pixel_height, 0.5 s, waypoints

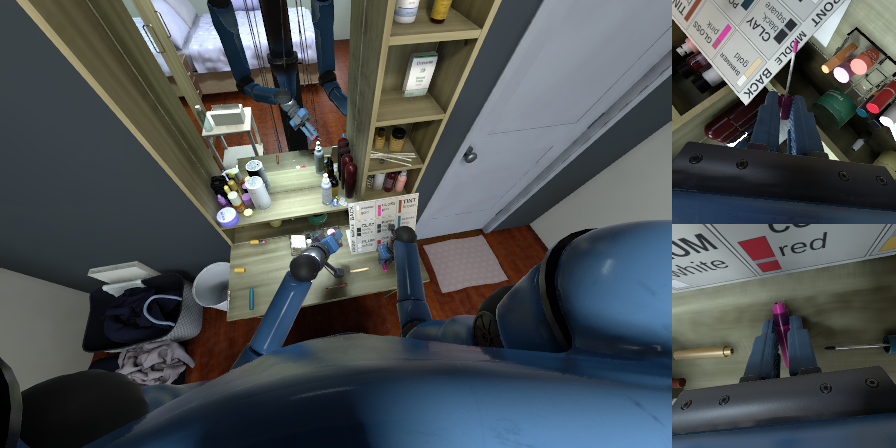R 197 877 374, -13 99 5, 97 12 20, 15. L 1 692 388, 38 54 75, -74 66 -10, 15. Base. Camera 893, 0 85 53, 100 0 0

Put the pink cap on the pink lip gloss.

R382256052500492506485 L335234201500500500485 B500500500
